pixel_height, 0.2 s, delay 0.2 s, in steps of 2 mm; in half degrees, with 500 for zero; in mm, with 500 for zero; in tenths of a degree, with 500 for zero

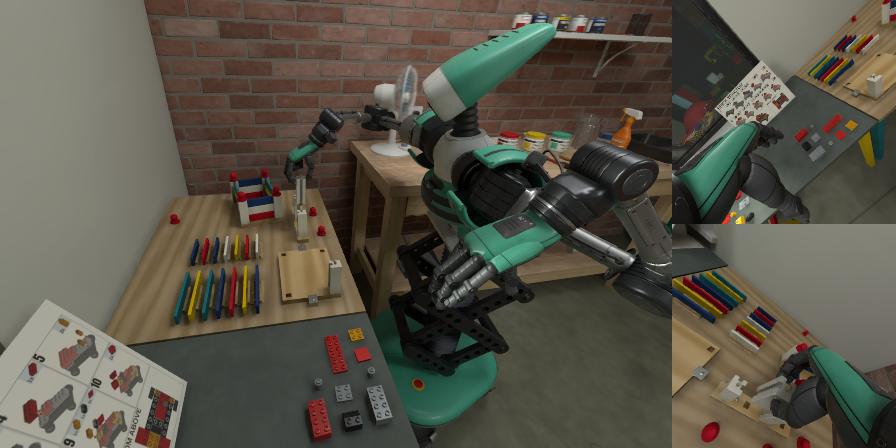R -106 426 979, -1 100 0, -98 -1 -20, 25, tips 15 26 124, 24 66 125, 6 66 125, -10 41 58, -21 40 53. L 217 318 350, 0 100 -1, 100 0 6, 96, tips 15 12 123, 21 -106 124, 4 -106 125, -13 -107 122, -28 -104 102. Base. Camera 1385, 2 52 86, 100 -3 0

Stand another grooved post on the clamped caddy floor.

R311186488501500495485t502514496i499492498m500493498r500501498l500501498 L473288534 B500500500
